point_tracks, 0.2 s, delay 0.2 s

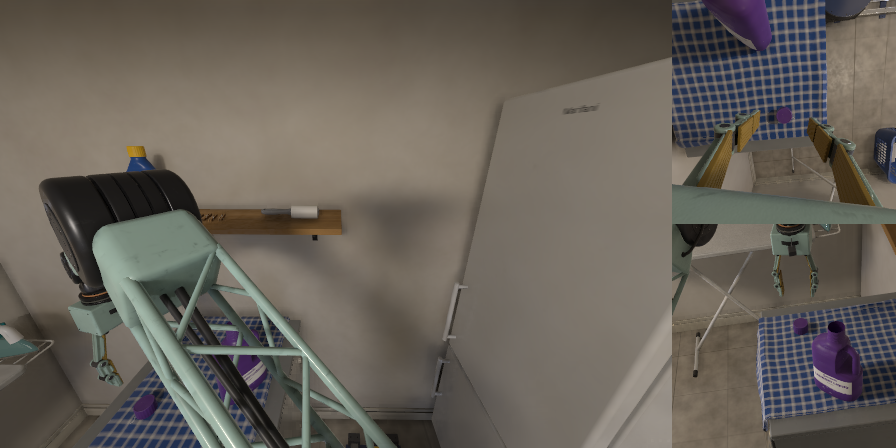R -604 413 674, 2 94 33, -24 33 -91, 95. Camera 850, 0 -94 -34
0: (120.6, 329.0, 0.634)
1: (152.9, 344.7, 0.726)
2: (112.2, 378.7, 0.621)

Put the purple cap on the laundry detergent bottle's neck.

0: (125.0, 352.5, 0.670)
1: (150.6, 363.8, 0.765)
2: (121.3, 400.2, 0.657)
